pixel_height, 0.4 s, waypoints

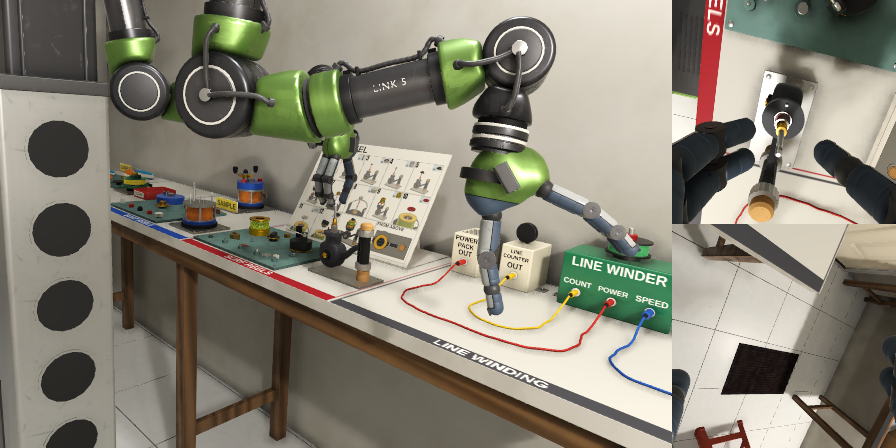R 250 154 539, 52 82 -24, 81 -56 -14, 126, tips 0 -75 146, 12 74 147, -12 74 147. L 11 180 1110, -3 100 -4, 59 5 81, 40, tips 0 29 145, 12 -28 147, -12 -27 147. Base. Camera 338, 1 21 98, 100 -7 0

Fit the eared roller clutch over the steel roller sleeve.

R555272185i500500500m500500500 L325188174500441500501t500500500i500500500m500499500 B500500500
